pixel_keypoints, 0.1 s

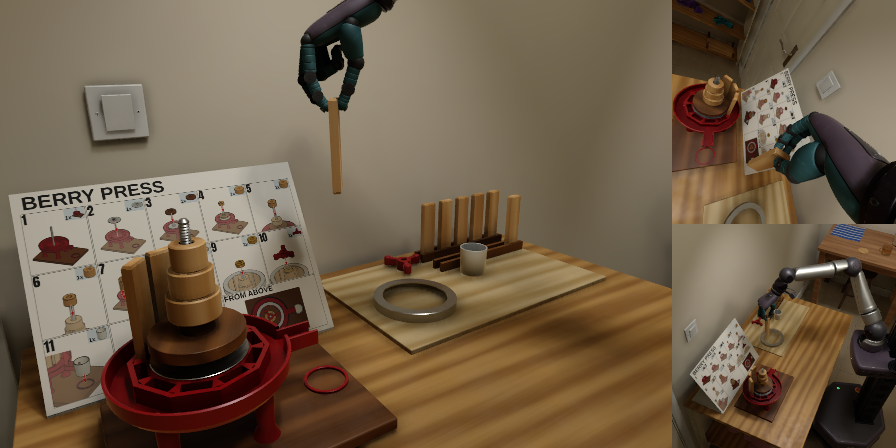R -4 -166 642, 4 96 29, -100 1 9, 7, tips 15 35 124, 24 57 125, 6 57 125, -10 43 56, -22 42 51. Base. Camera 402, -3 -96 -29

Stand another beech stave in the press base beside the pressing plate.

R453145415467300423451301418t502517494i498491497m499491496r500499500l501499501 B500500500
